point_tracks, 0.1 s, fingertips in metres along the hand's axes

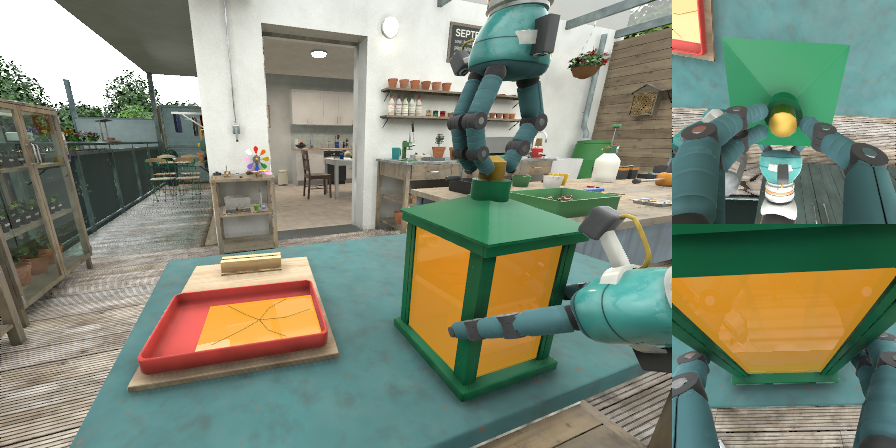R 207 105 328, -27 34 90, 94 -10 33, 126, tips 0 -78 144, 12 77 145, -12 71 146. L 186 -75 335, 0 96 28, 94 -9 32, 30, tips 0 24 145, 12 -23 147, -12 -23 146. Base. Head 29 16. Camera 279, 0 -96 -28
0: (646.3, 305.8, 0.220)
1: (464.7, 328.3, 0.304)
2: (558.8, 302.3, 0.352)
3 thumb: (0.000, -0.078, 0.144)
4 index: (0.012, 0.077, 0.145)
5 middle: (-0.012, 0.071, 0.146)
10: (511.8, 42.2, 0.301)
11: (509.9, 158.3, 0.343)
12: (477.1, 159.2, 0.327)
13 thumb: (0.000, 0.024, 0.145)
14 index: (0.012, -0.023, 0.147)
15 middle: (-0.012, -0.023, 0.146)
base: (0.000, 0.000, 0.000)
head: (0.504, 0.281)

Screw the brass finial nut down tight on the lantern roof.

0: (646.1, 305.8, 0.220)
1: (467.2, 327.6, 0.305)
2: (556.8, 303.0, 0.351)
3 thumb: (0.000, -0.067, 0.148)
4 index: (0.012, 0.072, 0.147)
5 middle: (-0.012, 0.057, 0.150)
10: (511.9, 42.3, 0.301)
11: (499.5, 157.8, 0.353)
12: (487.6, 159.8, 0.317)
15 middle: (-0.012, -0.023, 0.147)
